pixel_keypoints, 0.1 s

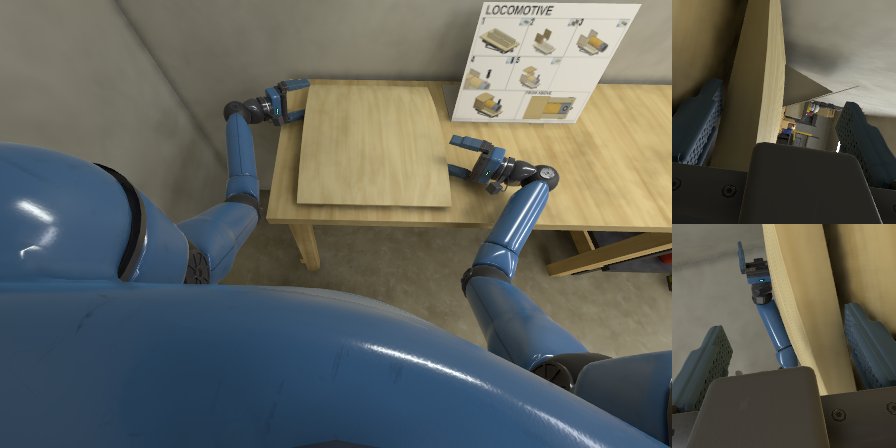R 327 -199 679, -86 -39 34, 13 48 87, 94. L -103 -411 777, 85 -40 35, 12 -48 -87, 94. Base. Camera 1391, 0 -42 -91

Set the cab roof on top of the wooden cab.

R657416500620370488606414493 L434326500468286496469331488 B500500500
